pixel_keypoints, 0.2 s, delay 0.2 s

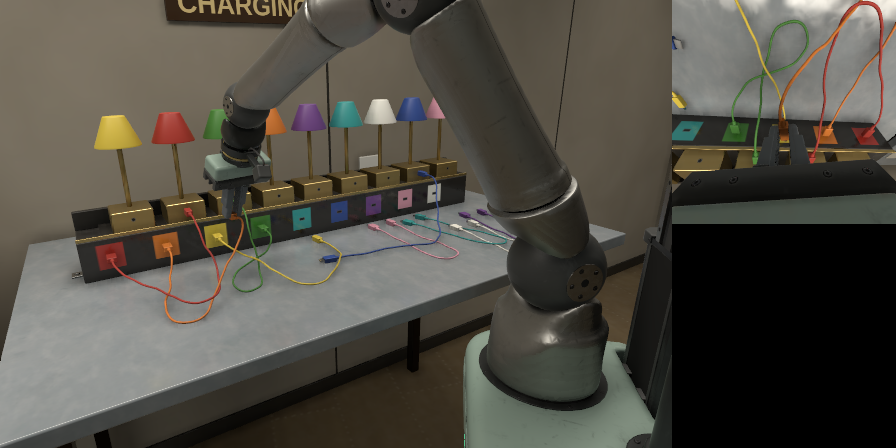R -203 -27 867, -25 76 59, -76 23 -61, 12. Base. Camera 377, -3 -95 -32

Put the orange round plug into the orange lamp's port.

R440387585437458577429460588
